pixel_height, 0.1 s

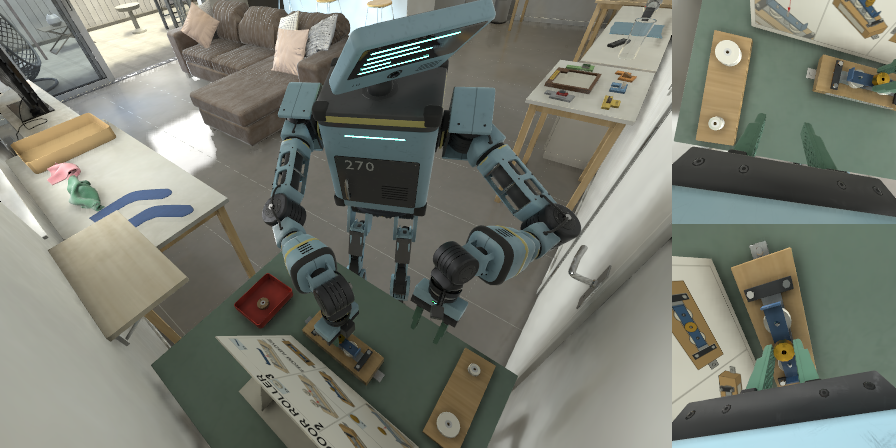R -62 810 362, -1 100 0, 68 1 74, 27. L 154 749 341, -24 93 -28, -76 0 65, 50. Base. Camera 877, -6 72 69, 100 9 0

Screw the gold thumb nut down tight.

R339335067499500500473 L425330127 B500500500
